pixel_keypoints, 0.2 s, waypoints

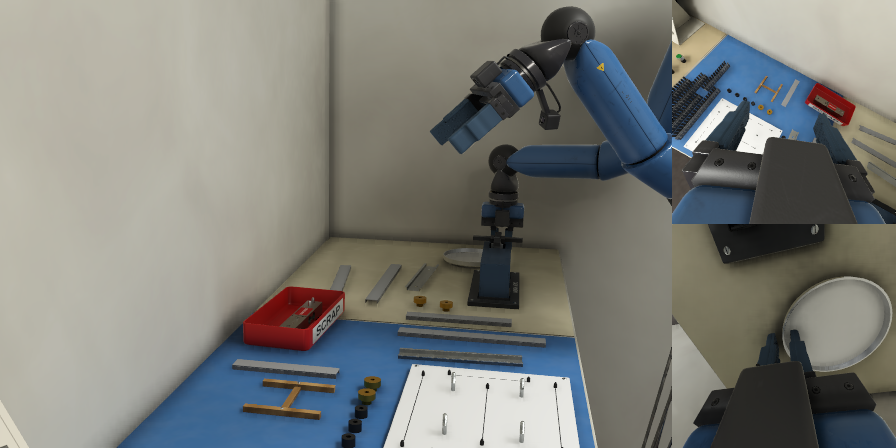R 388 73 1908, 0 98 21, -98 -5 21, 19. L 166 -126 1173, -75 66 4, -13 -21 97, 94. Base. Camera 497, 0 -98 -21

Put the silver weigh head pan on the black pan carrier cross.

R665470500667545501658544499 L675287500 B500500500
